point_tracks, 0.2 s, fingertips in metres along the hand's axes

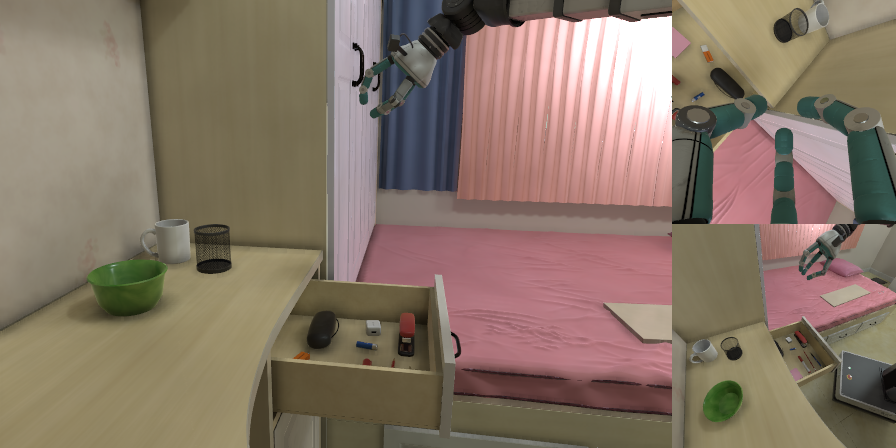R 77 -240 967, -67 65 35, -14 -58 81, 30, tips 0 -26 146, 19 11 146, -19 11 147. Camera 1147, 0 -97 -25
0: (415.5, 60.3, 0.925)
1: (375.1, 110.3, 0.946)
2: (370.1, 101.1, 0.987)
3 thumb: (0.000, -0.026, 0.146)
4 index: (0.019, 0.011, 0.146)
5 middle: (-0.019, 0.011, 0.147)

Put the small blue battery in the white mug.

0: (414.9, 72.7, 0.930)
1: (374.5, 121.7, 0.954)
2: (370.0, 112.8, 0.991)
3 thumb: (0.000, -0.024, 0.146)
4 index: (0.020, 0.011, 0.146)
5 middle: (-0.020, 0.011, 0.147)
